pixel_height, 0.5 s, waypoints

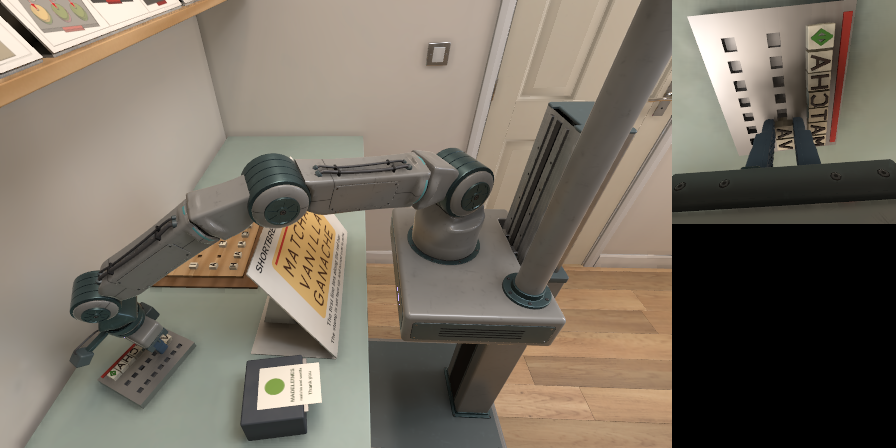R -410 675 417, 2 98 19, -91 -6 42, 19. Base. Camera 710, -2 64 77, 100 3 0

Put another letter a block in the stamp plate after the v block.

R155344034500500500515 B500500500
